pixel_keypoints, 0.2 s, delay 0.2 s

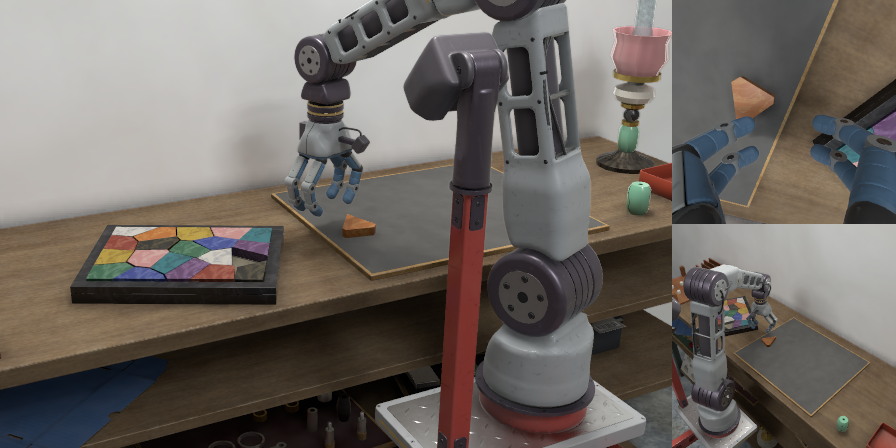R -19 -35 1540, -1 93 38, -65 28 -70, 59, tips 19 -38 138, 18 38 138, -18 38 138, -18 -37 138. Camera 620, 1 -93 -38

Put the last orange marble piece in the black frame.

R520381513533471511505488514t500501500i500500500m500500499
